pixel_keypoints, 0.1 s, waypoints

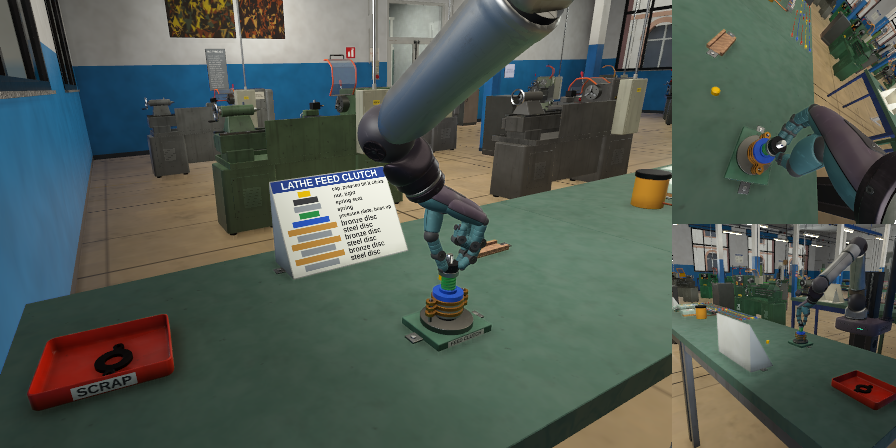R 180 58 657, 4 95 32, 96 -13 25, 18, tips 10 31 123, 20 66 125, 7 62 124, -10 43 56, -22 42 51. Base. Camera 395, -3 -95 -32

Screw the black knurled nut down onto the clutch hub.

R616442503605555506618551500t505520494i501489497m499492497r500501500l501499500 B500500500
